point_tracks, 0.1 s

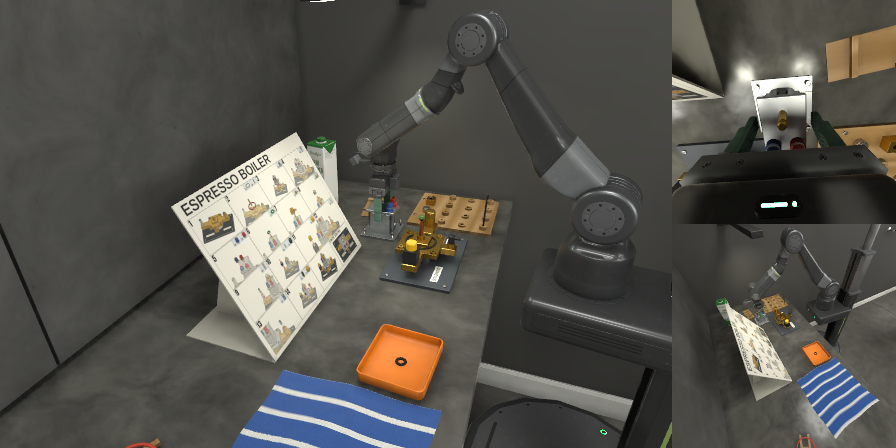R 137 -39 1343, 4 88 46, 39 -44 81, 76. Base. Camera 664, -4 -88 -46
0: (382.1, 171.0, 1.288)
1: (376.7, 216.7, 1.305)
2: (386.9, 202.9, 1.382)
base: (0.000, 0.000, 0.000)

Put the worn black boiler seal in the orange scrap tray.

0: (382.3, 163.4, 1.278)
1: (376.8, 209.6, 1.295)
2: (387.1, 196.1, 1.372)
